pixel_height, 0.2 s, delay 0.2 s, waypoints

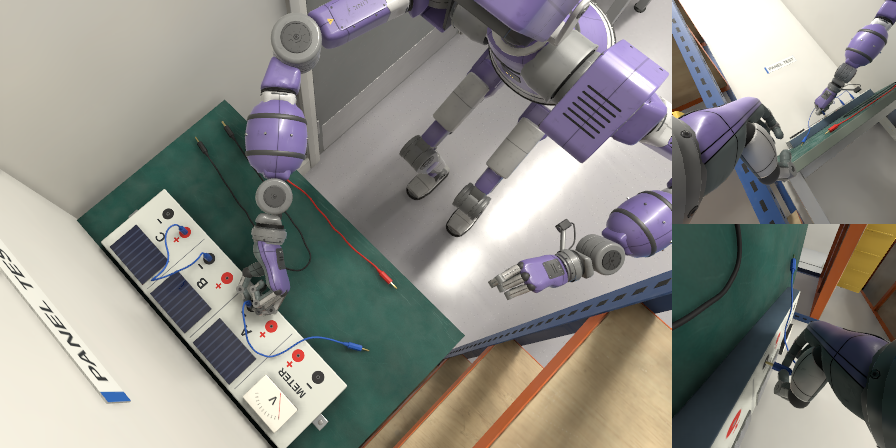R -181 1053 152, -68 36 -64, 69 2 -72, 1, tips 18 35 106, 19 56 108, 7 46 62, -10 43 56. L 302 1081 197, -77 57 -27, 54 82 19, 11, tips 18 -29 106, 18 -66 107, 6 -43 74, -10 -40 66. Base. Camera 1123, -1 96 29, 100 1 0

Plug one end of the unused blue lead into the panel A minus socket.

R247307062500500500499t503524484i505477480m500500500r500500499 L491285043500499500501t500500500i500500500m500500500r500500500 B500499500
